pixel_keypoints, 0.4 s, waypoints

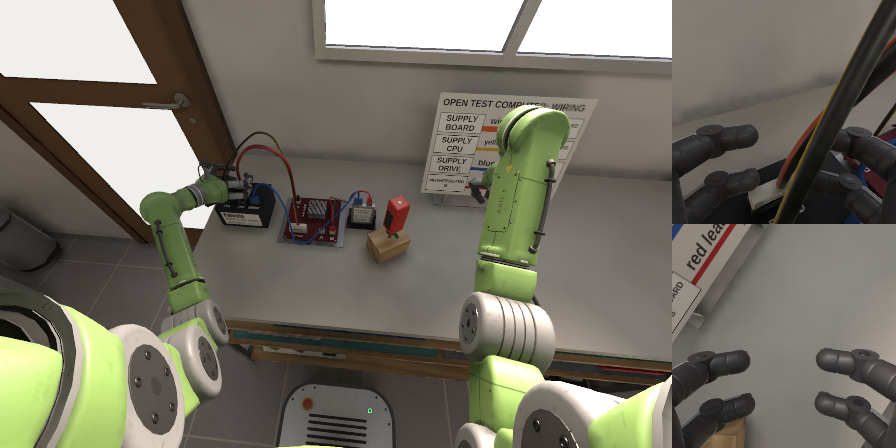R 383 -41 650, 30 40 87, 49 71 -50, 45, tips 18 -31 131, 18 30 131, -18 31 131, -18 -30 131. L -286 -146 835, 50 -44 75, 84 44 -31, 36, tips 18 26 131, 18 -26 130, -18 -26 130, -18 26 131. Base. Camera 1587, 0 -58 -81

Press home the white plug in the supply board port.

R671432500649461498669485503t500500500i500500500m500500500r500500500 L374447503411430507403424499t500488496i500517494m500517494r500482494 B500500500
